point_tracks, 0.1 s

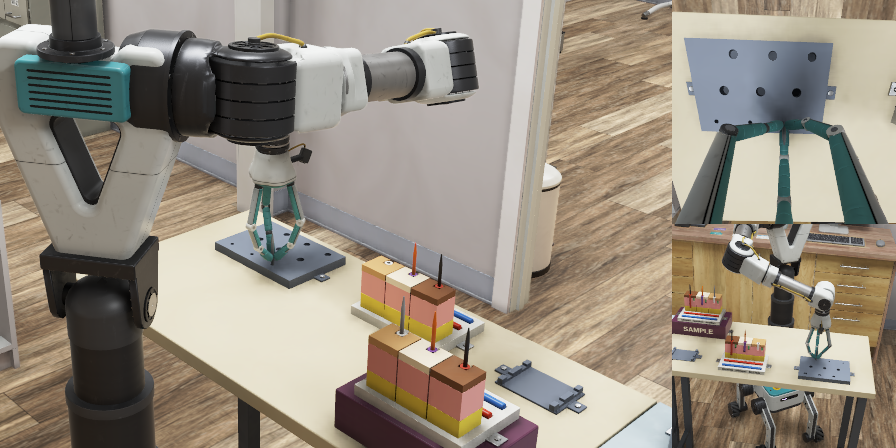R -115 53 1908, -2 91 42, 28 41 -87, 2, tips 0 -8 199, 7 4 199, -6 4 200. Base. Camera 902, 3 -90 -42
0: (271.5, 191.7, 1.857)
1: (270.2, 249.6, 1.918)
2: (273.0, 254.9, 1.898)
3: (0.000, -0.008, 0.199)
4: (0.007, 0.004, 0.199)
5: (-0.006, 0.004, 0.200)
base: (0.000, 0.000, 0.000)

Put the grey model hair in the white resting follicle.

0: (271.7, 183.1, 1.851)
1: (270.5, 241.7, 1.910)
2: (273.0, 246.5, 1.893)
3: (0.000, -0.005, 0.198)
4: (0.002, 0.001, 0.198)
5: (-0.002, 0.001, 0.198)
